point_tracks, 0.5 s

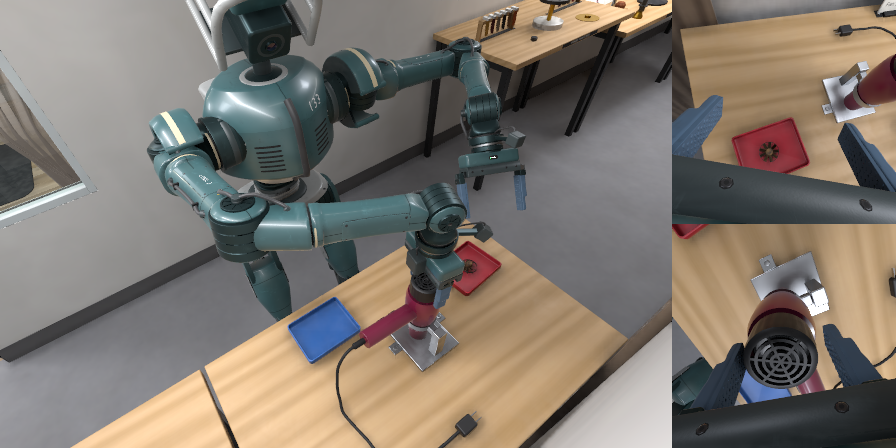R 177 119 728, 7 69 72, 40 64 -65, 72. L 335 -33 801, 14 99 8, -99 15 -4, 110. Base. Camera 812, -7 -69 -72
0: (433.6, 244.4, 0.641)
1: (413.8, 267.5, 0.758)
2: (440.2, 303.1, 0.698)
10: (486.3, 151.1, 0.791)
11: (462.8, 212.1, 0.798)
12: (522.1, 203.2, 0.804)
base: (0.000, 0.000, 0.000)

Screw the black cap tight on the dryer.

0: (433.6, 243.5, 0.641)
1: (404.6, 274.3, 0.746)
2: (449.4, 293.7, 0.709)
10: (486.2, 150.9, 0.792)
11: (462.7, 211.9, 0.798)
12: (522.0, 203.0, 0.804)
